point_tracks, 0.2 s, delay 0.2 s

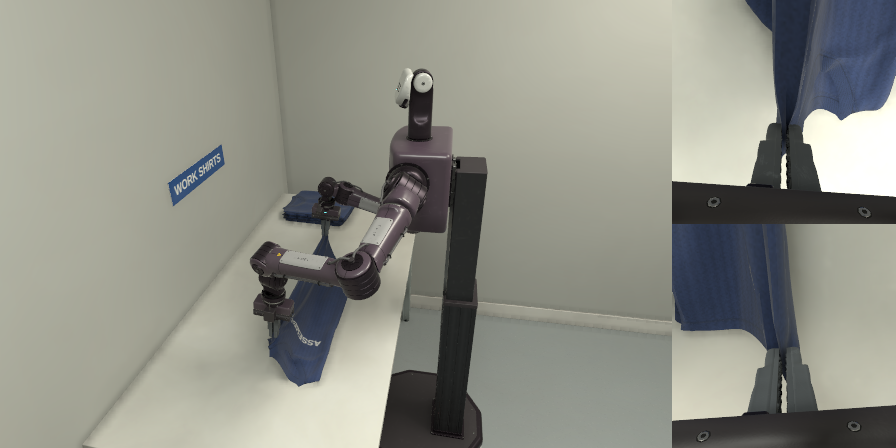R -45 35 1953, -6 87 48, -97 -16 17, 4. L -187 327 1413, -6 87 48, 97 16 -17, 4. Base. Camera 1909, -4 -88 -47
0: (325.5, 205.8, 1.895)
1: (326.9, 231.8, 1.951)
2: (321.4, 230.9, 1.955)
10: (272.8, 299.7, 1.355)
11: (276.8, 332.1, 1.411)
12: (269.3, 330.5, 1.415)
base: (0.000, 0.000, 0.000)

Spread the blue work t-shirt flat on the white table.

0: (316.4, 215.2, 1.926)
1: (318.7, 240.5, 1.981)
2: (314.1, 239.9, 1.985)
10: (261.3, 310.5, 1.385)
11: (266.7, 341.7, 1.441)
12: (260.2, 340.5, 1.444)
